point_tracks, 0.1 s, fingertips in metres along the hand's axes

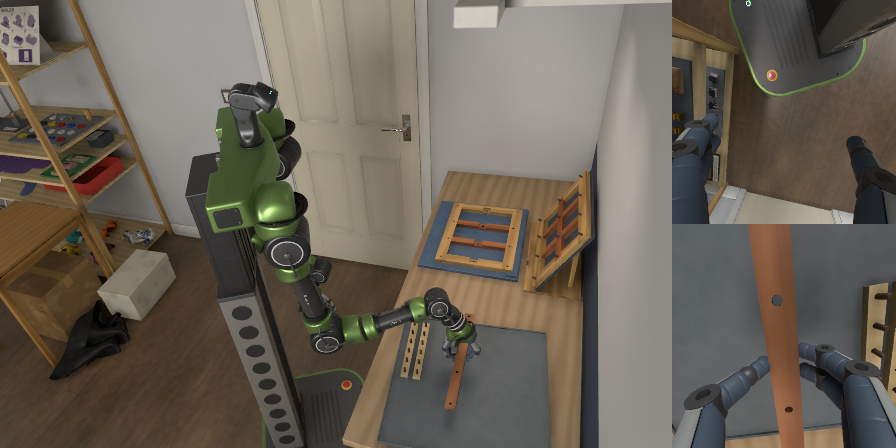R 395 418 1593, 13 79 60, -93 -11 35, 25, tips 0 -21 145, 12 21 146, -12 21 146. L -79 356 2081, 20 79 58, -94 0 33, 126, tips 0 75 145, 12 -74 147, -12 -74 147. Base. Camera 2205, -13 -79 -60
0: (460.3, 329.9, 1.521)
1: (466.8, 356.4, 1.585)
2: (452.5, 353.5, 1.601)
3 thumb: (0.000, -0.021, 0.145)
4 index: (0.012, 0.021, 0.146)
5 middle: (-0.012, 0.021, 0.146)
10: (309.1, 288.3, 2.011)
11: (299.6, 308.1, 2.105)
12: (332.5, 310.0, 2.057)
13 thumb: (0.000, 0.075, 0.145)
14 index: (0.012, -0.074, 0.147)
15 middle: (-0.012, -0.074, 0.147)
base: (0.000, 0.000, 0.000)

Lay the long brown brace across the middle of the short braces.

0: (454.7, 328.2, 1.529)
1: (458.9, 354.2, 1.596)
2: (449.4, 352.1, 1.607)
3 thumb: (0.000, -0.008, 0.140)
4 index: (0.012, 0.009, 0.143)
5 middle: (-0.012, 0.009, 0.143)
